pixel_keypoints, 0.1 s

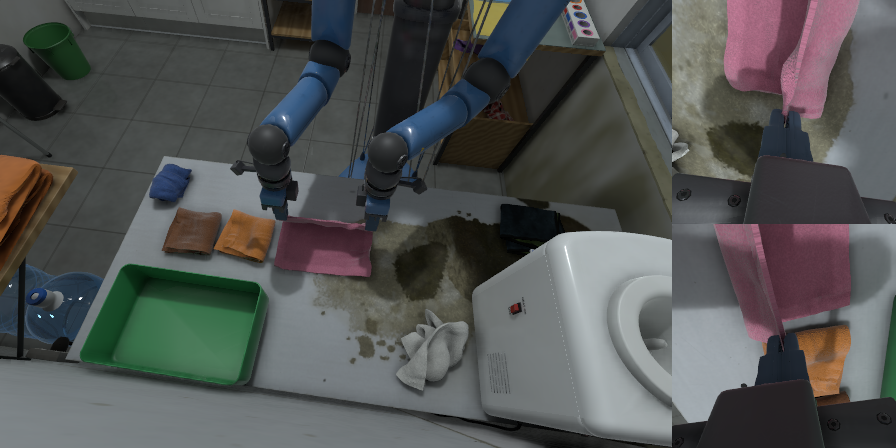R -136 -26 772, -4 56 83, -13 82 -56, 3. L 88 1 765, -5 61 79, 12 -78 61, 3. Base. Camera 1540, 2 -46 -89

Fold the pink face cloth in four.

R437454495445494498442509492 L541468495533514491533521496 B500500500
